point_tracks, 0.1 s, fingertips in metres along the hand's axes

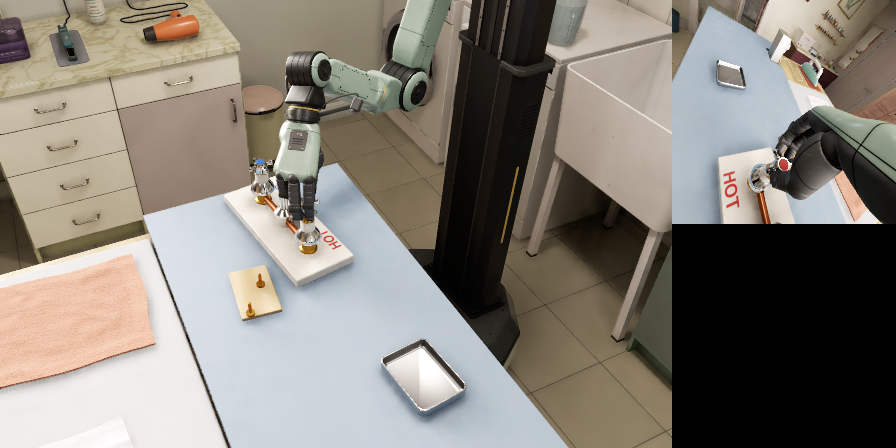R -57 -37 1298, 0 76 65, -20 63 -75, 28, tips 19 32 148, 31 79 150, 10 78 149, -13 51 68. Base. Camera 957, 0 -76 -65
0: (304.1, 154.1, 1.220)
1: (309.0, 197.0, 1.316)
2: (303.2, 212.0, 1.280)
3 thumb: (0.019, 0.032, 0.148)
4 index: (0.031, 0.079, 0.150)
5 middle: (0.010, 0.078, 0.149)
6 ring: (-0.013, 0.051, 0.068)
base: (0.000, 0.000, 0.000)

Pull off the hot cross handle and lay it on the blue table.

0: (303.9, 154.5, 1.221)
1: (308.0, 199.6, 1.311)
2: (304.1, 209.9, 1.286)
3 thumb: (0.024, 0.070, 0.134)
4 index: (0.028, 0.059, 0.143)
5 middle: (0.007, 0.060, 0.141)
